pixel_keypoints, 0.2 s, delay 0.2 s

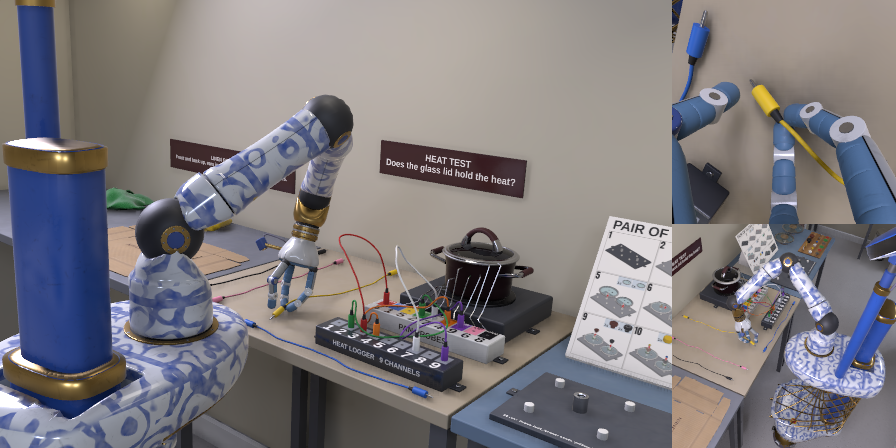R -108 177 1597, -25 97 -2, 60 17 79, 27, tips 0 -47 147, 8 4 147, -7 4 147. Base. Camera 590, 4 -97 -24

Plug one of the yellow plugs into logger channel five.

R478548527446606503454620497t500500500i500500500m500500500 B500500500
